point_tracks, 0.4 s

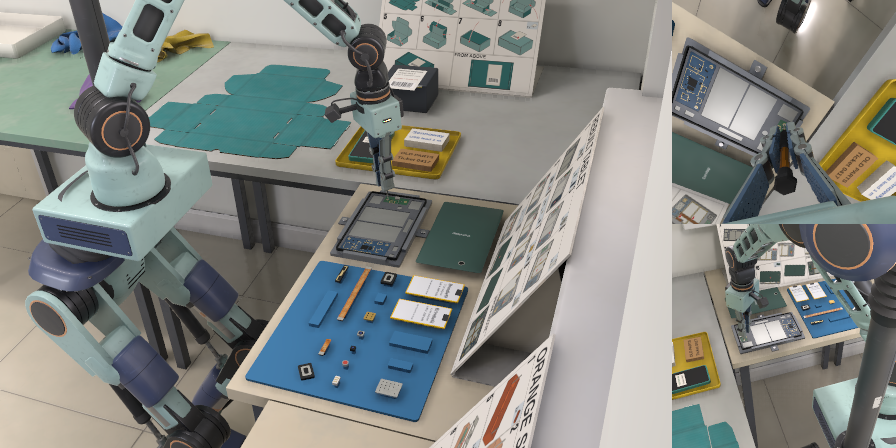R 97 -92 1525, 15 80 58, -40 -49 77, 11. Base. Camera 1642, -8 -82 -57
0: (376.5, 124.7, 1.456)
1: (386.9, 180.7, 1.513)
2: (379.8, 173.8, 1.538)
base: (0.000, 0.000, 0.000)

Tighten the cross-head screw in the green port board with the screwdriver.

0: (376.2, 125.6, 1.455)
1: (386.4, 180.8, 1.515)
2: (380.8, 174.9, 1.535)
